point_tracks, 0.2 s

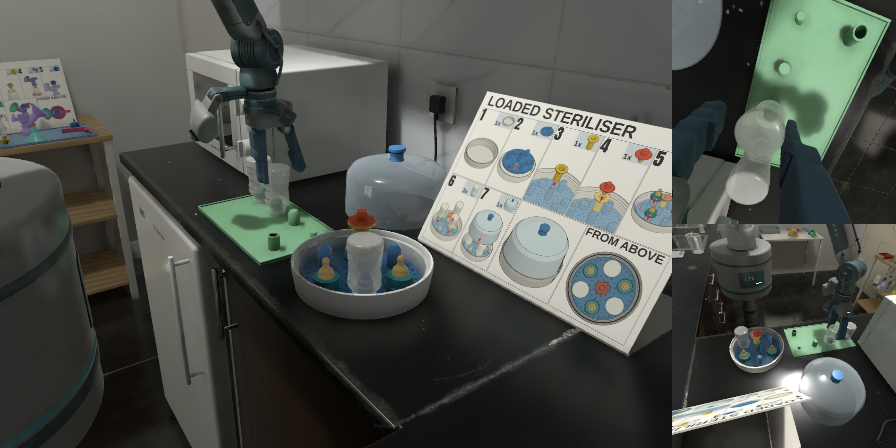R -143 -97 1115, 1 91 41, -83 23 -51, 68. Camera 458, -1 -91 -41
0: (260.8, 116.6, 1.066)
1: (283.7, 171.2, 1.138)
2: (244.8, 179.4, 1.093)

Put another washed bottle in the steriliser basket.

0: (260.9, 116.6, 1.066)
1: (277.6, 172.4, 1.130)
2: (251.5, 178.0, 1.100)
